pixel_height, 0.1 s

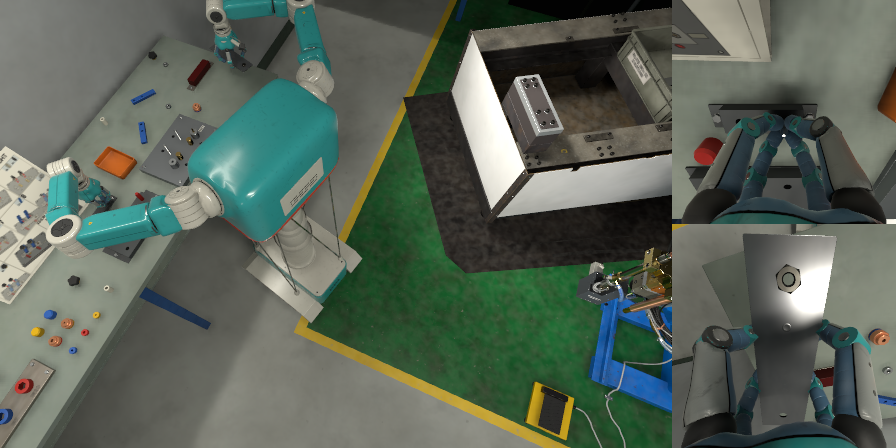R -418 1158 1203, 1 100 -1, -99 1 -11, 53, tips 0 -35 123, 34 0 122, 0 31 122, -31 0 122. L -854 1265 640, 1 100 0, -36 0 93, 6, tips 0 10 124, 10 0 124, 0 -9 124, -10 0 124. Base. Camera 1298, -1 92 40, 100 1 0

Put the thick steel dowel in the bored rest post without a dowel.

R231058140500500500485t500505499i494497499m503498500r501497500 L102200033500500500494t500489493i485500490m500515489r516500489 B500500500
